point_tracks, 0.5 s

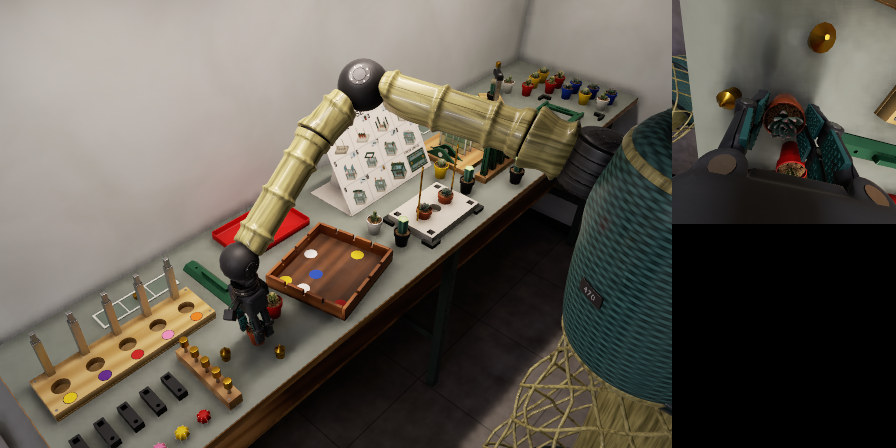R -196 254 1428, 7 74 67, -72 -43 55, 48. Base. Camera 1134, 0 -79 -62
0: (247.0, 293.8, 1.348)
1: (264.1, 333.4, 1.409)
2: (246.5, 318.9, 1.447)
base: (0.000, 0.000, 0.000)

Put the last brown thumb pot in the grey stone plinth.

0: (245.4, 281.0, 1.323)
1: (262.5, 321.6, 1.385)
2: (245.3, 307.6, 1.421)
